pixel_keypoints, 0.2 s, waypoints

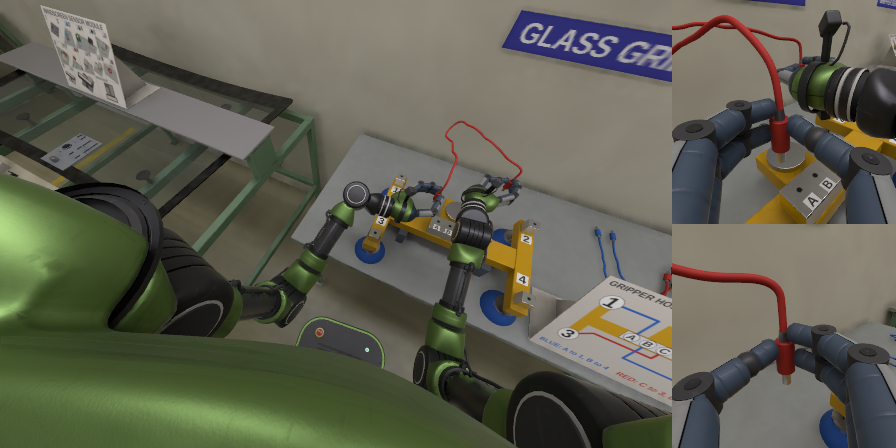R 510 -119 662, 88 -42 23, 48 74 -47, 7, tips 0 -12 143, 12 11 146, -12 13 146. L 290 -81 641, 94 -30 18, 34 87 -34, 7, tips 0 10 143, 12 -14 146, -12 -15 147. Base. Camera 1620, 0 -49 -87

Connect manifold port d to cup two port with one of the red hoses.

R641463500667435497673441503t500526485i500477488m500476488 L563474500601460503598452498t500472482i500524488m500526488 B500500500
